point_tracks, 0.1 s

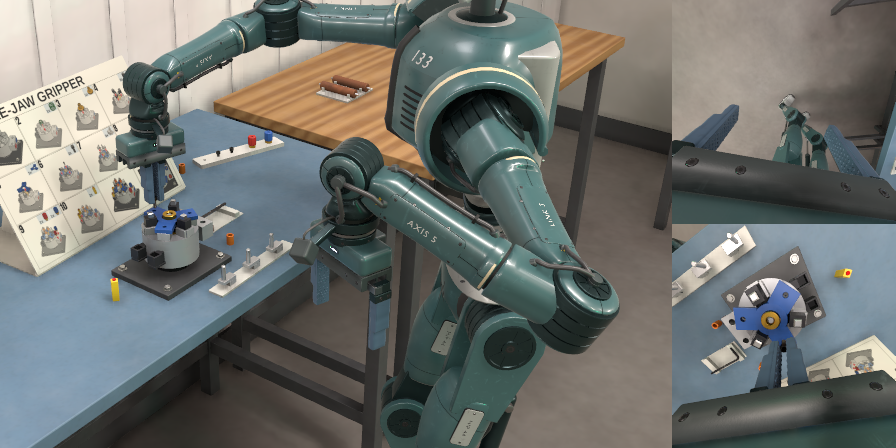R -322 -52 1735, -3 88 48, -77 29 -57, 9. L 15 117 1249, -2 87 49, -58 -41 70, 110. Base. Camera 945, 3 -87 -48
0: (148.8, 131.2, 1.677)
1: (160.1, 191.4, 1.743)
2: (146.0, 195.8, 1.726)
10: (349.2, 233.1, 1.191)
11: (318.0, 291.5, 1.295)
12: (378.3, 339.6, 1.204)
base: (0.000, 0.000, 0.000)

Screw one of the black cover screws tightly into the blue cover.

0: (148.5, 133.0, 1.681)
1: (159.3, 193.2, 1.746)
2: (146.0, 197.4, 1.731)
